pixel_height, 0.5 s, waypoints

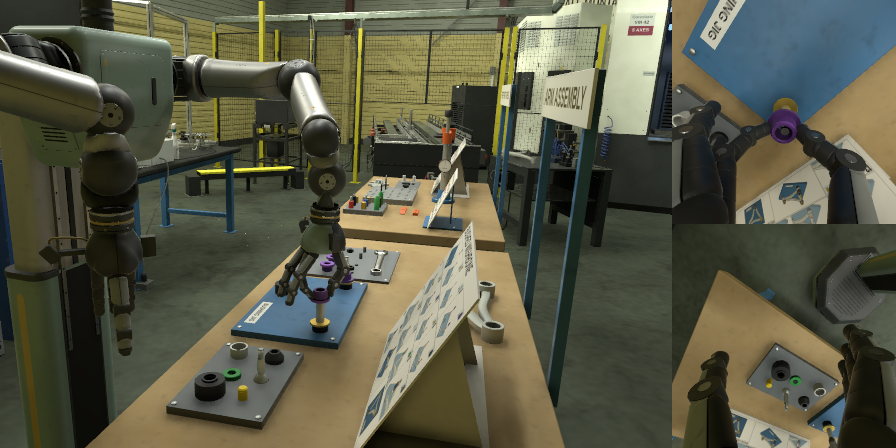R -316 350 750, -1 100 1, -45 -1 89, 126, tips 0 -75 145, 23 74 147, 0 74 147, -23 74 147. L -19 403 1043, -3 100 0, 89 3 45, 24, tips 0 21 144, 23 -77 145, 0 -21 147, -23 -77 145. Base. Camera 499, 1 24 97, 100 -3 0

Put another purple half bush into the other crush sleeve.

R118321148i500500500m500500500r500500500 L320292090500500500485t500486495i500499500m500525488r500500500 B500500500
